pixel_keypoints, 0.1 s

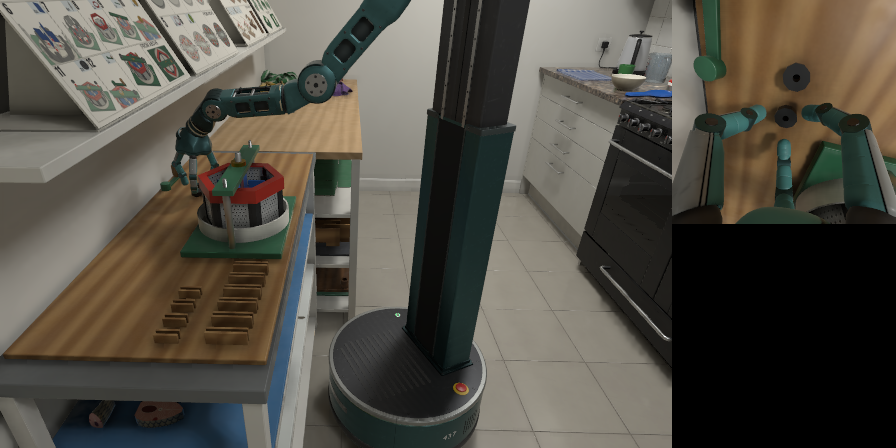R -393 -114 1229, -11 88 47, 94 25 -24, 50, tips 0 -33 153, 28 16 152, -29 17 153. Base. Camera 527, 0 -88 -47

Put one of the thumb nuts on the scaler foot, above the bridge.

R358376499350435499368442500t500501500i499500500m502499500
